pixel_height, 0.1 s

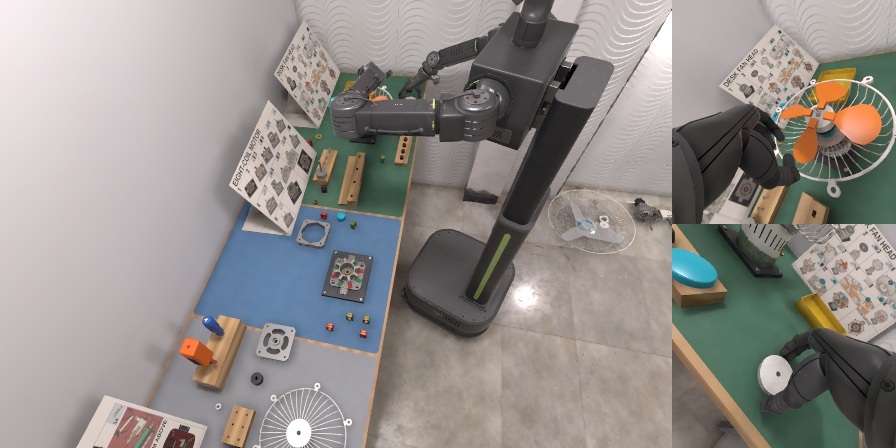R 239 1115 1445, -1 100 0, -100 -1 -2, 63, tips 12 1 105, 20 77 105, 5 77 105, -8 34 56, -18 33 51. L 13 891 1158, 10 99 9, 65 0 -76, 12, tips 14 -22 90, 15 -56 92, 5 -37 62, -8 -34 55, -18 -34 49. Base. Camera 1127, -8 82 57, 100 9 0

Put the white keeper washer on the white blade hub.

R409098012500500500492t500504500i500496500m500496500r499500500l500501500 L361102236500500500499t500500500i500500500m500500500r500500500l500500500 B500500500
